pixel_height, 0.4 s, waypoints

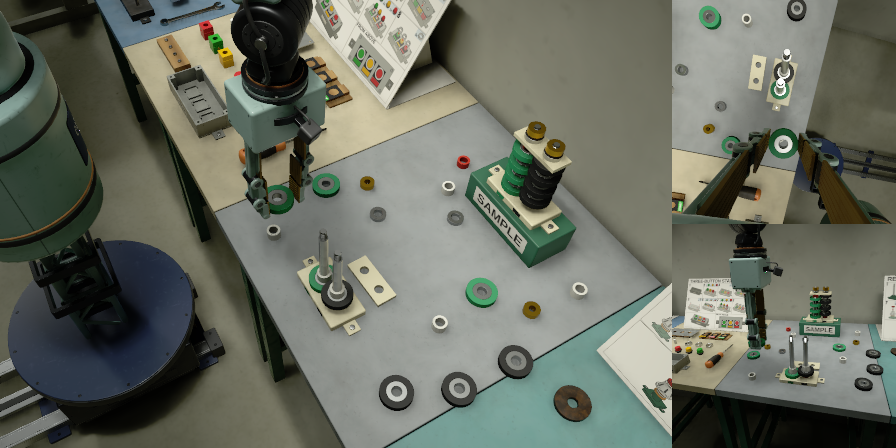R -91 802 650, -5 100 -1, -83 -4 -56, 54. Camera 970, 0 81 59, 100 0 0

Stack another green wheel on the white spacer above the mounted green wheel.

R317209207494508507492
